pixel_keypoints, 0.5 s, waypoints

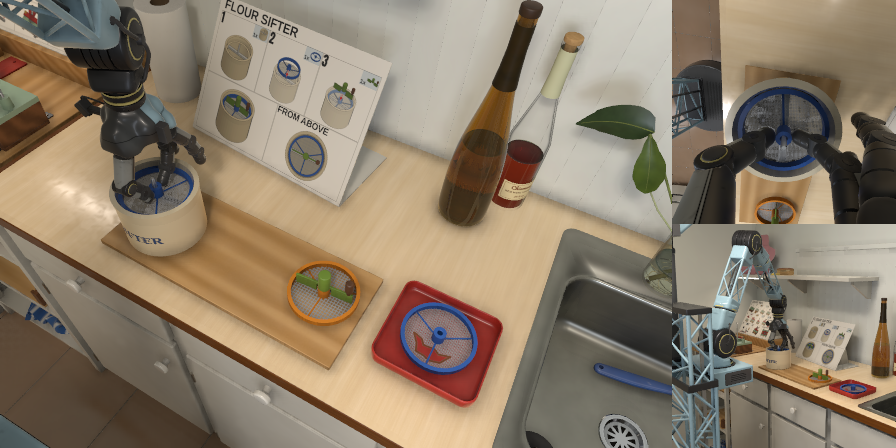R -321 -71 883, -4 64 76, 40 -69 60, 21, tips 0 -23 175, 30 96 176, 0 21 178, -30 96 176. Camera 770, 4 -65 -76

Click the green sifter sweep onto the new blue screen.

R299325449306430446330396463t500489500i500519488m500511500r500519488
